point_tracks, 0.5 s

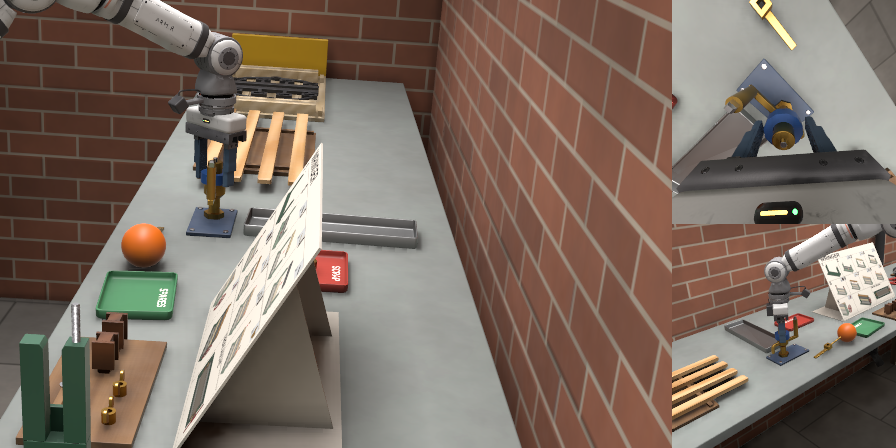R -223 -89 1855, -6 94 33, -78 -26 58, 59. Camera 636, 7 -94 -33
0: (215.3, 110.7, 1.815)
1: (229.2, 179.6, 1.832)
2: (198.6, 169.7, 1.877)

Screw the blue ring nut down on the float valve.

0: (215.4, 110.2, 1.815)
1: (235.3, 175.9, 1.853)
2: (192.5, 172.4, 1.857)
